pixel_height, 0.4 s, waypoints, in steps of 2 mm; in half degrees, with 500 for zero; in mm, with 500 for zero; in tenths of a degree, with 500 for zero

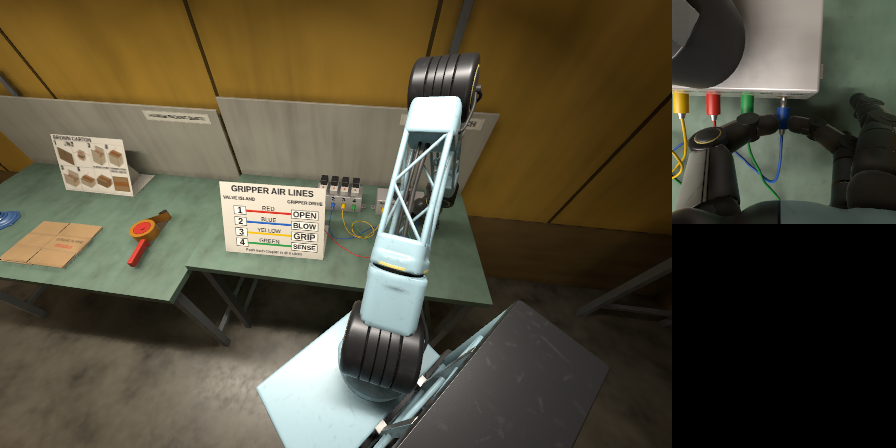R 370 842 783, -5 90 43, 98 12 -15, 9, tips 0 -18 159, 30 94 176, 0 14 161, -30 95 176. Base. Camera 1709, 0 75 66, 100 0 0

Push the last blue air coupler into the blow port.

R415213433500500500491t500513492i500500500m500478485r500500500 B500500500
